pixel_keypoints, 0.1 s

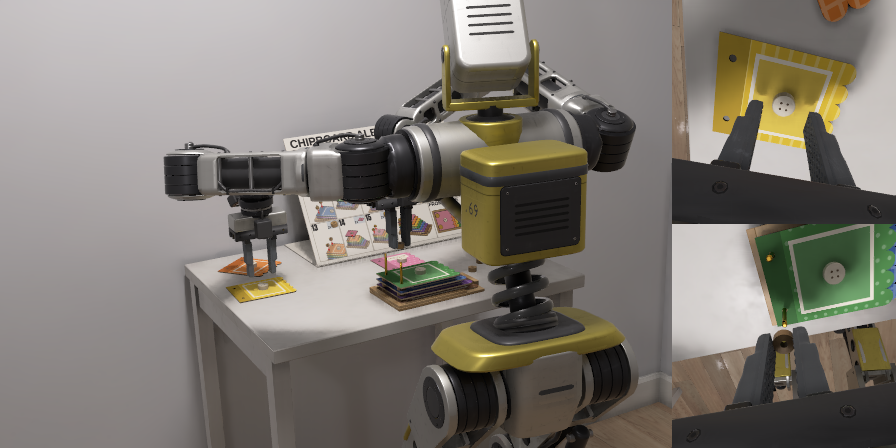R 121 31 1703, 6 96 28, 90 -18 41, 17. L -154 92 1848, 5 96 29, 92 -16 37, 36. Base. Camera 653, -5 -96 -29

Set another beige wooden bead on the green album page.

R561445502557538503569533501 L420482500 B500500500
